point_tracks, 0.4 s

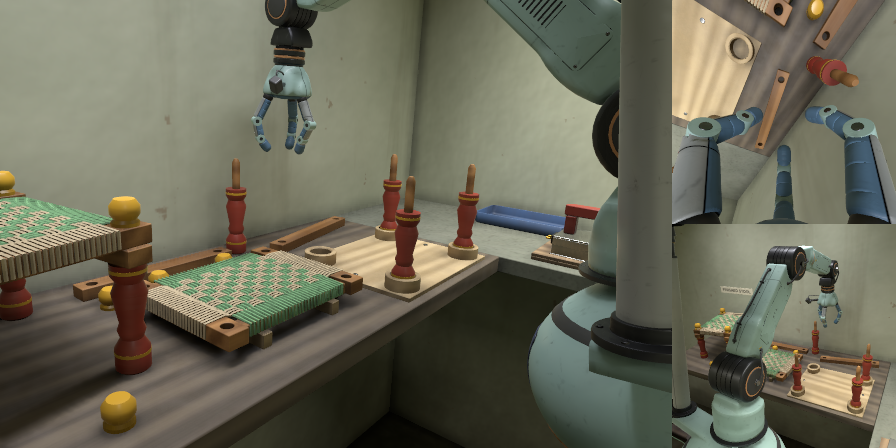R -100 -157 999, -8 95 29, -78 -24 58, 56, tips 0 -36 146, 31 18 147, -31 18 147. Base. Camera 322, 5 -97 -25
0: (287.2, 80.4, 0.965)
1: (298.5, 146.2, 0.977)
2: (270.7, 140.6, 1.021)
3: (0.000, -0.036, 0.146)
4: (0.031, 0.018, 0.147)
5: (-0.031, 0.018, 0.147)
base: (0.000, 0.000, 0.000)

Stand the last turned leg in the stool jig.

0: (246.7, 72.0, 0.931)
1: (257.7, 140.5, 0.945)
2: (230.9, 134.1, 0.989)
